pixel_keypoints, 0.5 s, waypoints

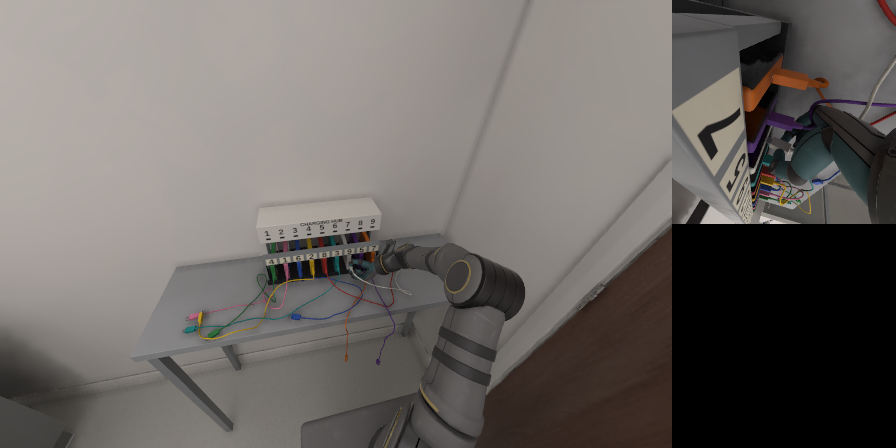R 43 153 791, -93 -18 33, -2 90 43, 3, tips 14 27 91, 15 48 92, 5 37 56. Base. Camera 1505, 0 -81 -59

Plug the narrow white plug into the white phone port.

R545579496511562500511566496t500506498i500494497m500500499 B500500500
